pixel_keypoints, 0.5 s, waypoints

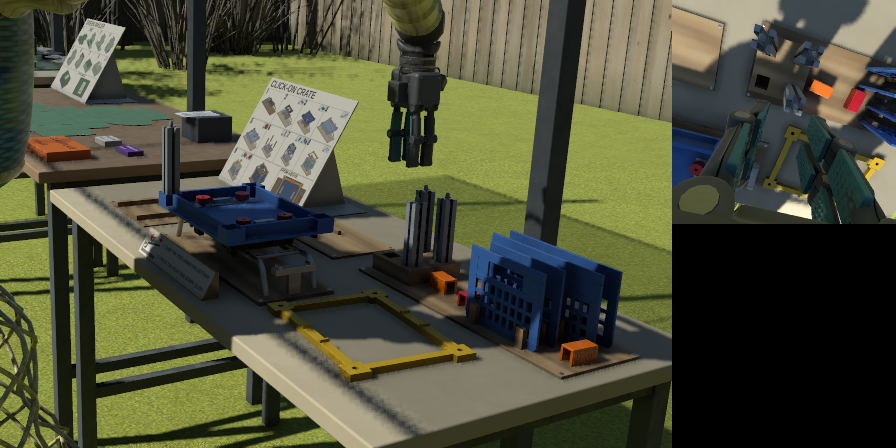R 133 -125 1644, -5 96 26, 53 25 -81, 40. Base. Camera 562, 5 -96 -27

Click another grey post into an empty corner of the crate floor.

R584350508569442508589453508 B500500500
